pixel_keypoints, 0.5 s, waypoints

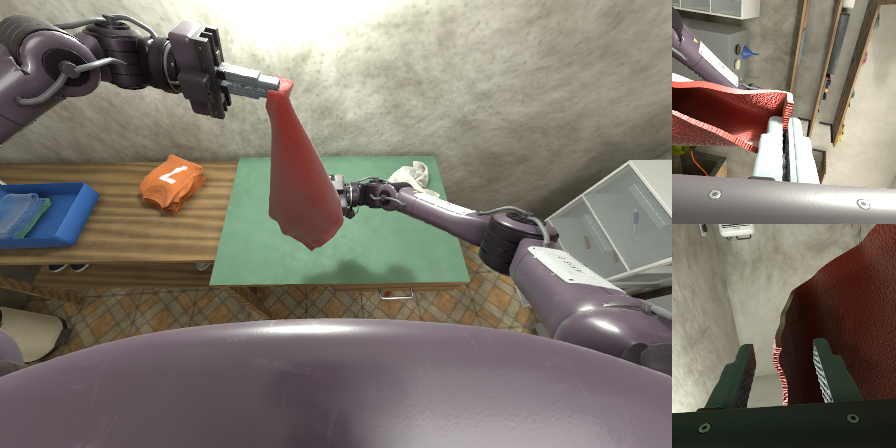R -96 -75 681, -99 4 -10, 8 86 -50, 46. L -97 -203 376, 98 16 10, 17 -52 -83, 3. Base. Head 0 60. Camera 853, 0 -50 -87

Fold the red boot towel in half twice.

R509455500465449491465466510 L352270499434287505435305495 E500500
